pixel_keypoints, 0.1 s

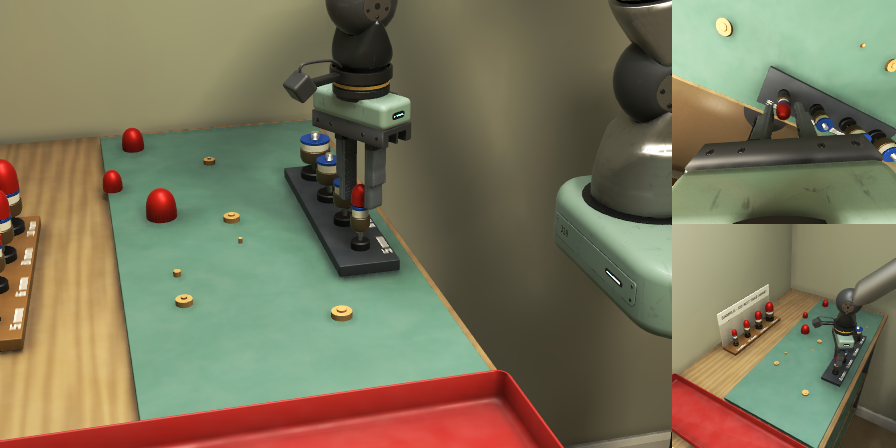R 28 -36 1244, 0 91 41, -70 -29 65, 30. Camera 1435, -1 -91 -41

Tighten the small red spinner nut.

R524303500541461499506442501
